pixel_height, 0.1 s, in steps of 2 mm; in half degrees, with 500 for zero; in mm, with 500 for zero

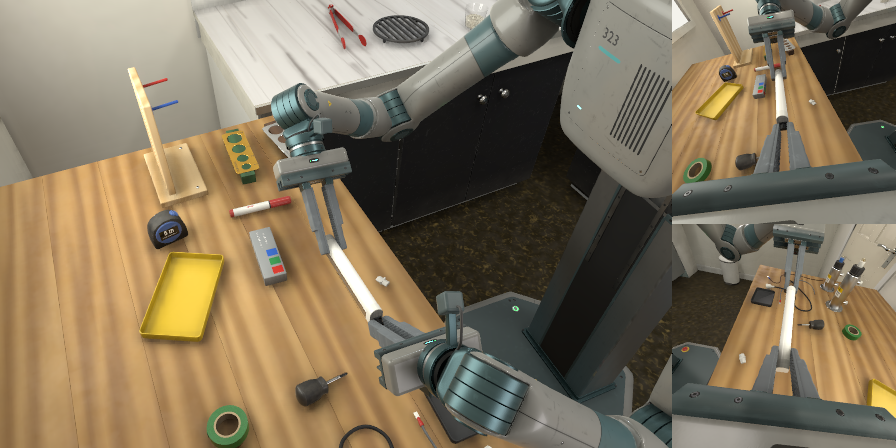R -7 710 633, 26 62 -74, -92 -7 -38, 21. L 70 694 452, -34 61 71, 92 7 38, 12. Camera 1662, 0 72 69, 100 0 0

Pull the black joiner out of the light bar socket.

R332245476500500500490 L384331484500500500488
